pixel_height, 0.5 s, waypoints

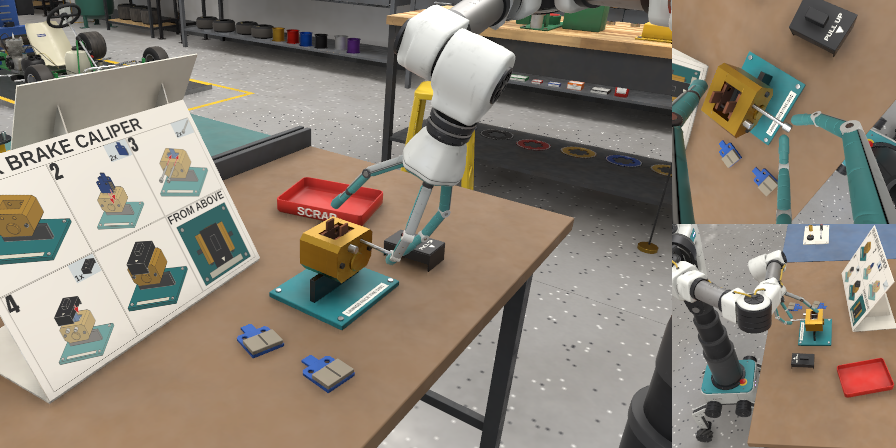R 93 423 777, -26 94 20, 75 33 -57, 88, tips 0 -114 192, 16 9 200, -17 9 200. Base. Camera 527, 1 44 90, 100 -2 0

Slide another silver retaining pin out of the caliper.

R379236123500500500499t500500500i499500500m501500500 B500500500
